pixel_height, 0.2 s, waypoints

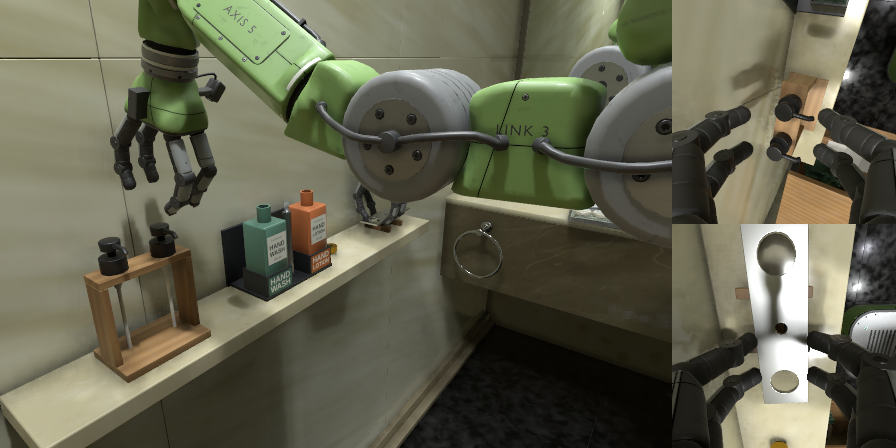R 103 349 1000, 0 100 0, 80 0 -61, 41, tips 18 -30 146, 18 27 145, -18 28 145, -18 -29 145. L -227 154 556, -26 95 18, 83 31 -46, 59, tips 18 37 146, 18 -38 147, -18 -37 147, -18 37 146. Base. Camera 386, 0 35 94, 100 1 0

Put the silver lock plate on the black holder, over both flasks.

R381199082500500500485t500509498i500489497m500486497r500514496 L161187232500500500499t500500500i500500500m500499500r500499500 B500500500
